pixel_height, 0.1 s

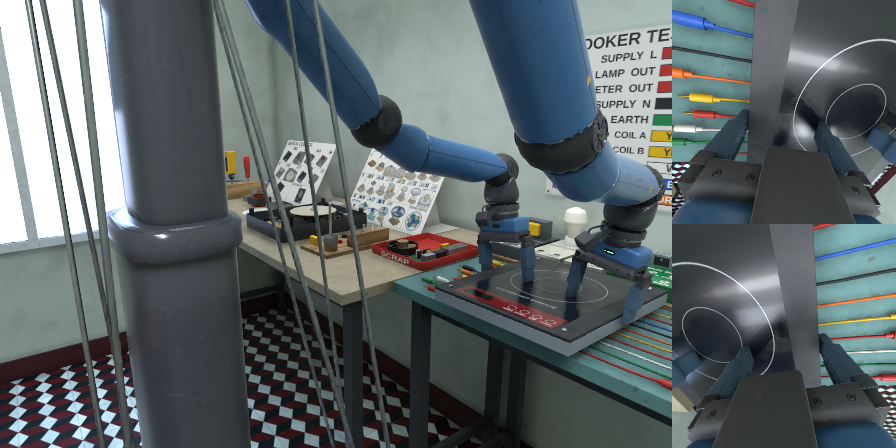R 479 356 801, -10 99 13, 56 16 -82, 94. L 367 356 967, 8 99 -14, 56 -16 -82, 94. Base. Camera 412, 0 24 97, 100 2 0

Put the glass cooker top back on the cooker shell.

R590287083502500501499 L508262083499500498500 B500500500
